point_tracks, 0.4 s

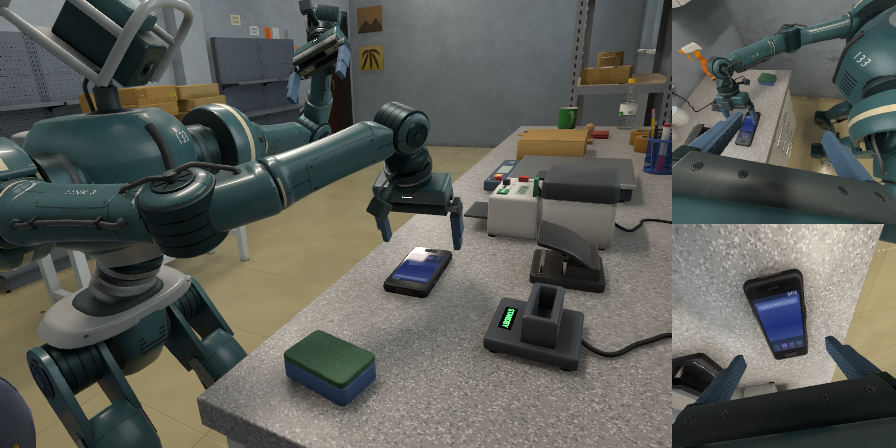R 141 22 727, 26 73 63, -88 -9 46, 110. L -40 -274 855, -9 84 -53, -81 24 53, 110. Camera 345, -7 -94 -33
0: (409.3, 178.9, 0.651)
1: (459.5, 240.3, 0.697)
2: (383.4, 232.2, 0.757)
10: (321.2, 44.8, 0.918)
11: (289.4, 96.4, 0.889)
12: (341.9, 69.2, 0.821)

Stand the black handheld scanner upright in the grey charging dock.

0: (409.8, 181.8, 0.653)
1: (459.8, 242.9, 0.699)
2: (384.4, 233.8, 0.760)
